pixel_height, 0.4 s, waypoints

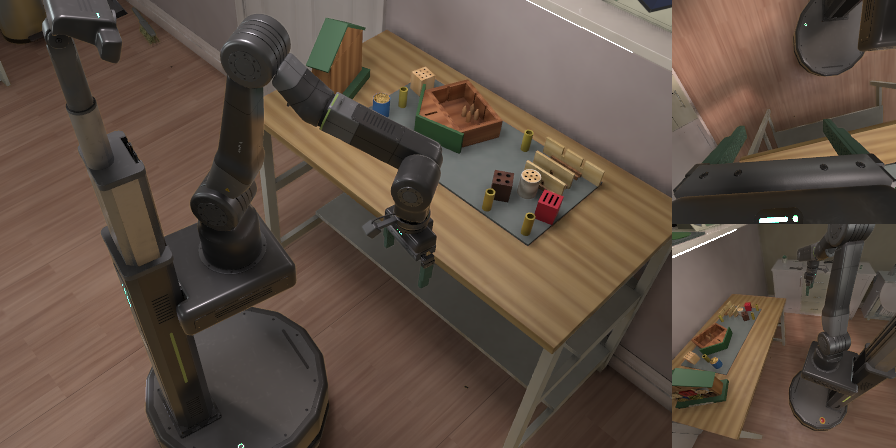R 141 1129 893, 0 100 0, -52 0 85, 110. Base. Camera 1387, 0 75 66, 100 0 0

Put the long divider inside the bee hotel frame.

R405260258 B598448544
